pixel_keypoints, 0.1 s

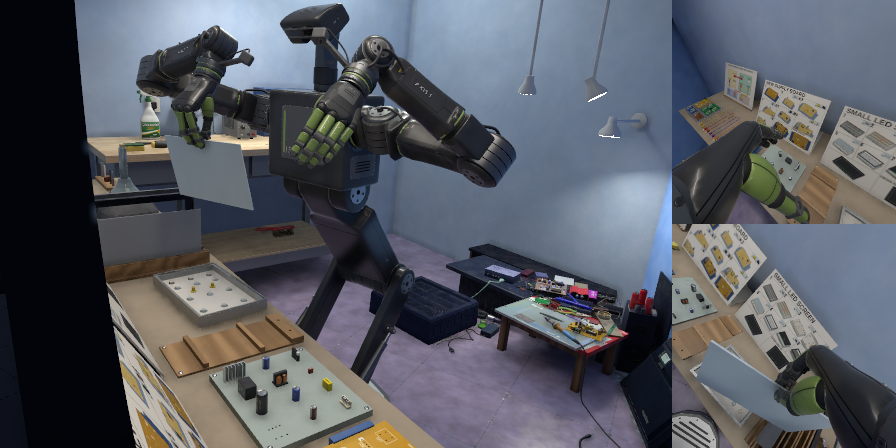R -300 -184 1125, 5 92 39, -59 35 -73, 0, tips 15 41 124, 23 53 126, 7 53 124, -10 42 56, -22 42 51. L -60 -133 875, -59 77 24, 1 -29 96, 96, tips 15 12 123, 21 -106 124, 4 -106 125, -13 -107 122, -28 -104 102. Base. Camera 513, 5 -96 -29

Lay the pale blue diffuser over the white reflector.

R364305484378387484370390486t503526488i497486494m498490495r500500500l501499501 L506299500 B500500500
